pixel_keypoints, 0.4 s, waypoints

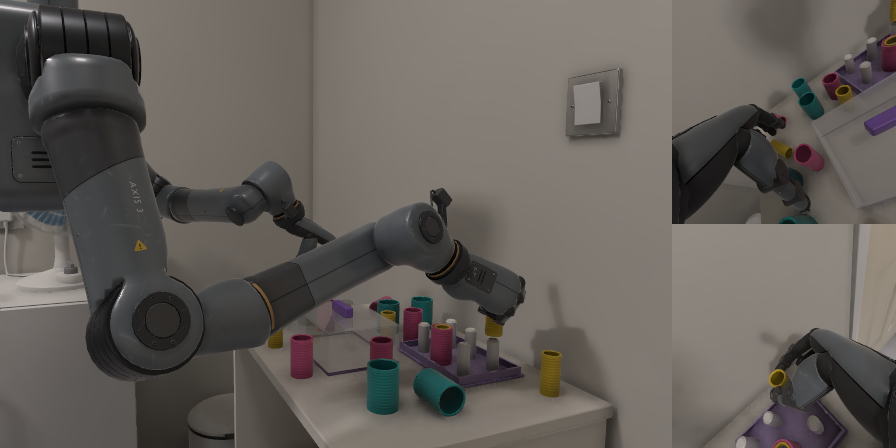R 248 122 804, 26 50 83, 87 26 -43, 12, tips 17 25 124, 25 62 125, 6 45 64, -14 43 57. L -31 115 1037, -1 99 10, -87 4 -49, 96, tips 17 13 122, 29 -106 124, 6 -107 125, -18 -107 121. Camera 319, 1 -99 -10

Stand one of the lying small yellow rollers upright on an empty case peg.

R656585504651629500663635507t502511498i499490496m500500500r500500500 L484495500
